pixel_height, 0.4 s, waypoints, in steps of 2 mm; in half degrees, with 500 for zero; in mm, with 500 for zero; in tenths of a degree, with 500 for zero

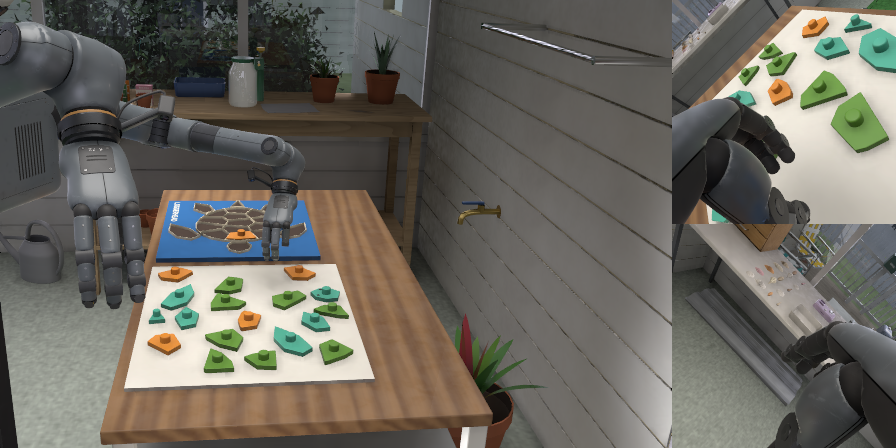R -219 330 722, 0 100 0, 36 0 -93, 96, tips 17 -13 122, 29 106 123, 6 107 125, -18 107 121. L -122 674 1614, -1 100 -1, 5 1 100, 37, tips 17 -20 124, 26 -74 125, 6 -74 125, -13 -40 66. Base. Camera 1560, 2 35 94, 100 -4 0

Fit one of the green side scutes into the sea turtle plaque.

R118267615i500500500r500500500 L296277443500460499501t500500500i500500500m500500500r500500500 B500500500
